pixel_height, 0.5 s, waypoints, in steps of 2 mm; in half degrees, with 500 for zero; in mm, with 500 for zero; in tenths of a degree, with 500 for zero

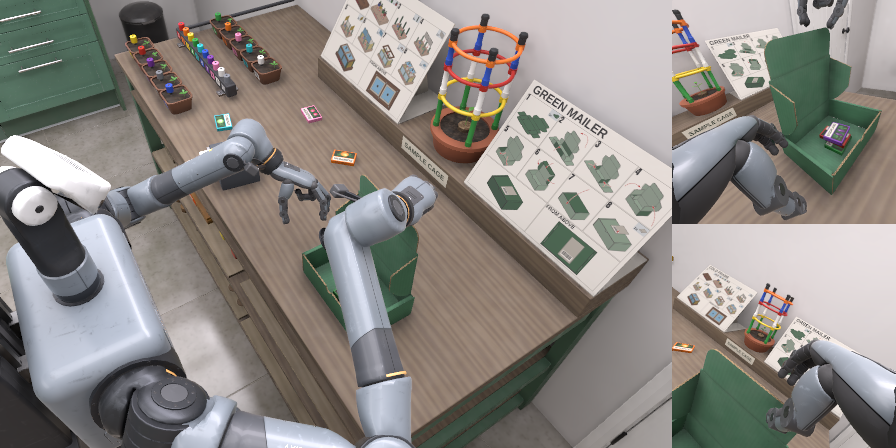R 147 719 663, 7 93 35, 68 -30 67, 44, tips 17 16 123, 26 77 125, 6 77 125, -13 40 67. L -56 892 802, 10 91 -40, -99 4 -16, 70, tips 17 -4 124, 28 -90 125, 6 -90 125, -13 -40 67. Base. Camera 1819, 2 75 66, 100 -2 0

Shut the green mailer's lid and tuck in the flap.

R371177554489507482501t500500500i500500499m500500500r500500500 L310217460489458502499t500500500i500500500m500500500r500500500 B500500500
